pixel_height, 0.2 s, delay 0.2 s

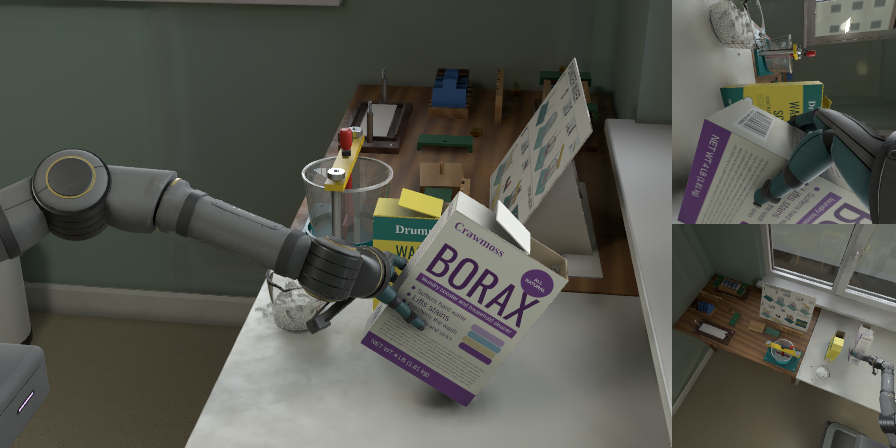R 94 675 1207, 65 74 20, -3 -24 97, 65, tips 9 -11 102, 23 69 107, 4 65 105. Base. Camera 821, -1 42 91, 100 1 0

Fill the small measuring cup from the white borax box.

R407316119496500479485t499516502i498486499m500487496
